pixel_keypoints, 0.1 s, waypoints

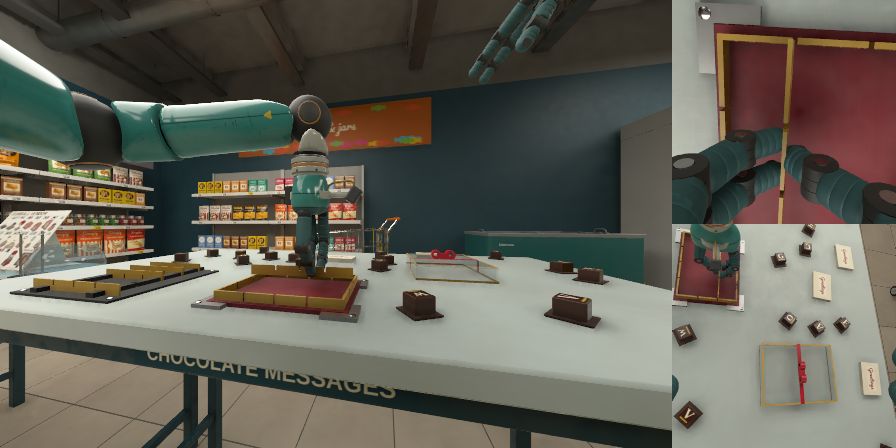R 258 -260 351, -47 79 39, 20 -34 92, 126, tips 0 -75 146, 12 74 147, -12 74 147. L -40 70 373, 1 100 7, -21 7 -98, 0, tips 0 7 144, 12 -6 146, -12 -6 146. Base. Head 20 0. Camera 109, 0 -100 0

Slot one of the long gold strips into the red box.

R729124501690222499644271500t500500500i500500500m500500500 L474457499473568499477563499t500478487i500517491m500517491 E500497
